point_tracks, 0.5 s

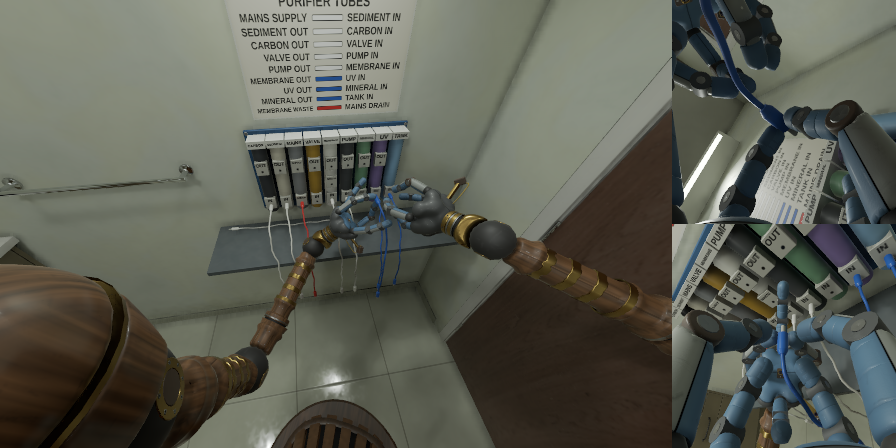R 185 -75 688, -50 -39 77, 6 88 48, 39, tips 0 -29 179, 30 1 179, 0 30 179, -30 0 179. L 126 -79 748, 75 -59 -32, 62 45 64, 7, tips 0 13 178, 116 0 177, 0 -13 178, -116 0 177. Base. Head 15 44. Camera 1586, 0 -72 -70
0: (427.5, 212.1, 0.595)
1: (396.0, 189.4, 0.674)
2: (394.7, 207.3, 0.702)
3: (0.000, -0.029, 0.179)
4: (0.030, 0.001, 0.179)
5: (0.000, 0.030, 0.179)
6: (-0.030, 0.000, 0.179)
10: (345.4, 220.5, 0.786)
11: (374.8, 201.4, 0.757)
12: (370.6, 197.2, 0.740)
13: (0.000, 0.013, 0.178)
14: (0.116, 0.000, 0.177)
15: (0.000, -0.013, 0.178)
16: (-0.116, 0.000, 0.177)
base: (0.000, 0.000, 0.000)
head: (0.263, 0.766)

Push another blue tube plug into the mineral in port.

0: (419.8, 214.6, 0.606)
1: (390.4, 192.0, 0.685)
2: (389.1, 207.9, 0.712)
3: (0.000, -0.027, 0.178)
4: (0.028, 0.000, 0.178)
5: (0.000, 0.027, 0.178)
6: (-0.027, 0.000, 0.178)
10: (345.4, 220.5, 0.786)
11: (374.3, 200.9, 0.755)
12: (371.2, 197.8, 0.742)
13: (0.001, -0.004, 0.166)
15: (-0.003, 0.013, 0.160)
head: (0.261, 0.767)
